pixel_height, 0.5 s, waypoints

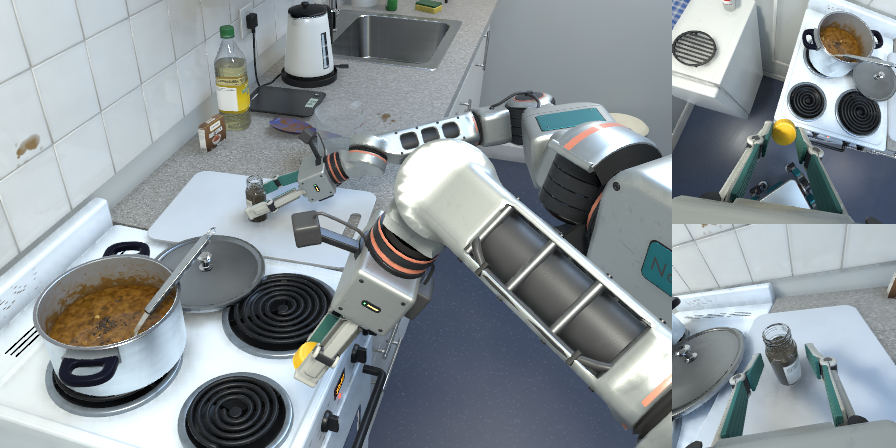R -172 753 1165, -89 45 5, 5 0 100, 70. L -22 521 498, -43 89 14, 24 -3 97, 37. Camera 807, 0 57 82, 100 0 0

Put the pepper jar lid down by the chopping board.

R261194068500500500506 L316353286500500500463
